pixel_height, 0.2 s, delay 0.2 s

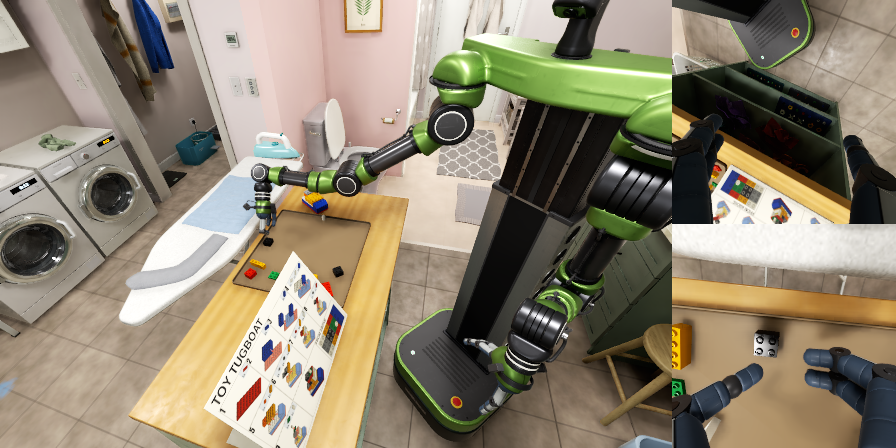R -325 821 943, 0 100 -2, 11 2 99, 39, tips 0 -29 129, 12 27 130, -12 27 130. L 298 775 326, -24 92 31, -6 31 -95, 126, tips 0 75 145, 12 -74 147, -12 -74 147. Base. Camera 880, -4 65 76, 100 6 0

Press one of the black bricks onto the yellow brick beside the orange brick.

R266237037499524499501t500500500i500500500m500500500 L478373105 B500500500
